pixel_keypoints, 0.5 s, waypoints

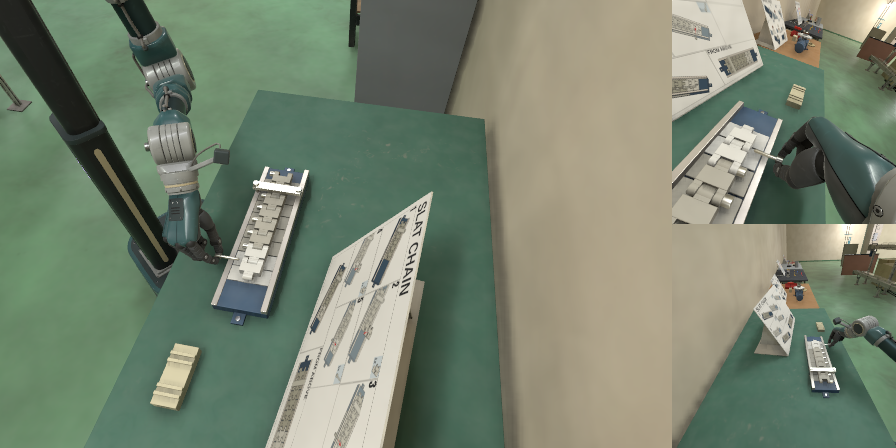R -237 59 781, 33 62 71, -22 78 -58, 0, tips 15 36 125, 16 58 126, 7 44 64, -10 42 57, -22 42 52. Base. Camera 1611, 2 -59 -81

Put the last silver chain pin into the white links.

R349486501387540499384548503t501508498i501492498m500500501r500499500l500500500 B500500500
